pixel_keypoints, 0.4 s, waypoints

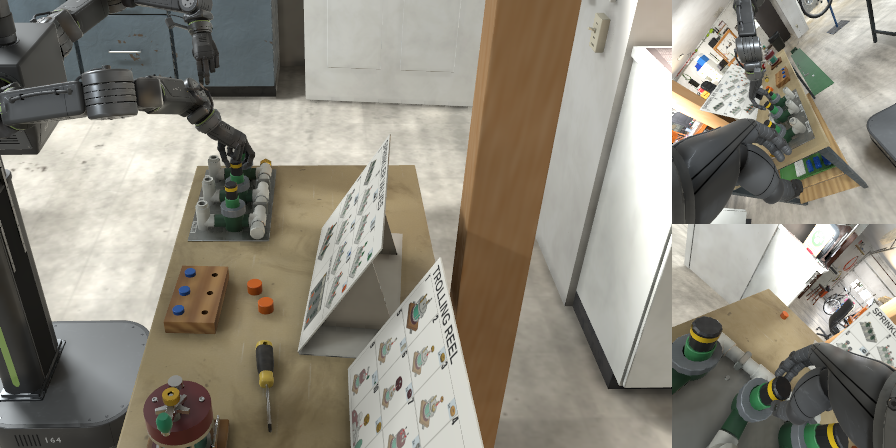R -245 -148 1767, -2 83 56, 100 2 0, 26, tips 9 24 104, 23 61 105, 7 64 105, -9 35 47, -19 35 43. L -362 -397 1980, 0 83 56, -29 -54 79, 31, tips 13 -17 105, 20 -61 105, 6 -61 105, -9 -34 55, -18 -32 50. Base. Camera 995, 1 -83 -56

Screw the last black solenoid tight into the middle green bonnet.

R396336497385404497412404497t504486500i498506500m499505500r500499507l501499505 L362217500366276500369287500t500500500i500501500m500500500r500500499l500500500 B500500501
